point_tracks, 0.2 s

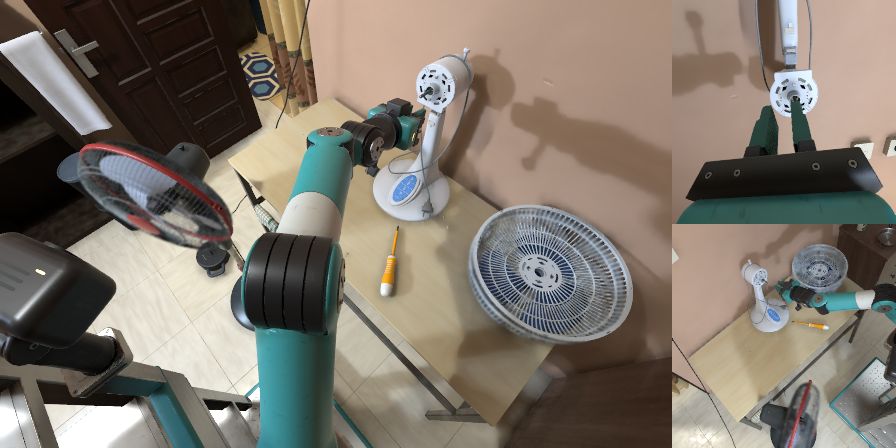R 159 -221 664, 64 -45 63, -77 -46 44, 19. Camera 1589, -6 -51 -86
0: (380.2, 132.0, 0.589)
1: (420.3, 119.1, 0.656)
2: (403.7, 113.2, 0.673)

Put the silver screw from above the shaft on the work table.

0: (382.3, 111.8, 0.587)
1: (425.6, 94.0, 0.640)
2: (409.8, 87.2, 0.656)
